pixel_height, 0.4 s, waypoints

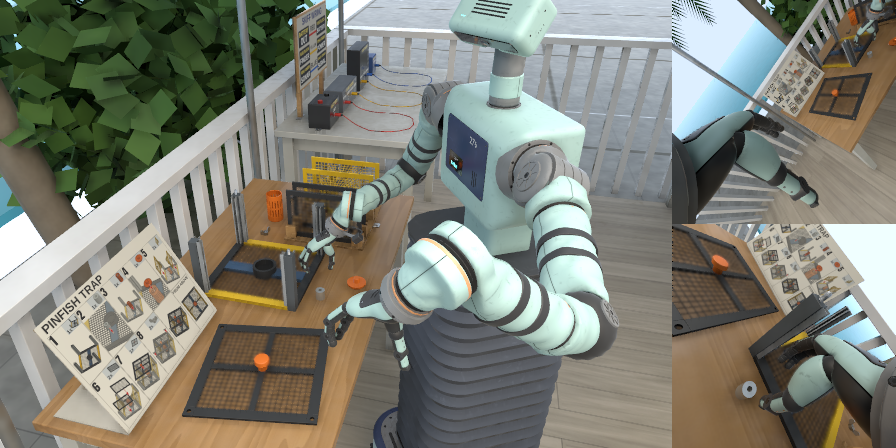R -61 874 1223, 0 100 1, -99 0 -16, 50, tips 13 8 105, 20 70 105, 5 71 105. L 35 503 521, 0 100 0, 85 0 -52, 81, tips 13 10 103, 18 -89 104, 3 -90 105. Base. Camera 972, -1 52 86, 100 2 0

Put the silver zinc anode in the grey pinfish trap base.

R318277061499500500501t500501500i500499500m500500500 L368348468 B500500500
